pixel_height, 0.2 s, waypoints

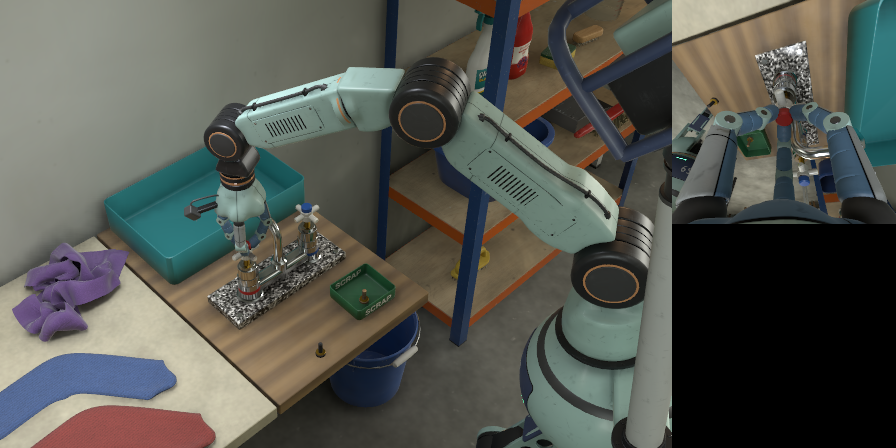R -169 1071 1108, 1 100 -1, 2 1 100, 13, tips 0 -15 146, 13 8 146, -12 7 146. Base. Camera 1226, 0 68 74, 100 0 0

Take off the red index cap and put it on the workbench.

R244240161500500500532t500538470i458474453m542475452 B500500500
